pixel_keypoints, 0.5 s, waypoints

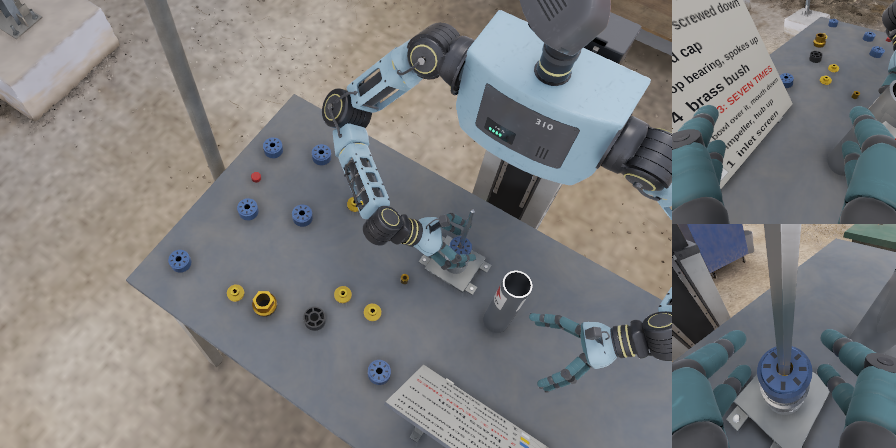R 295 47 1495, 88 20 43, 3 89 -45, 65, tips 19 -41 131, 19 40 131, -19 41 131, -19 -41 131. L 406 251 1267, -85 22 48, 2 -89 45, 112, tips 19 66 131, 19 -66 131, -19 -66 131, -19 66 131. Base. Camera 1477, -3 -45 -89

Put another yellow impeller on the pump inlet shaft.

R507513510556531495539581496t500500500i500500500m500500500r500500500 L768676500r500500500 B500500500
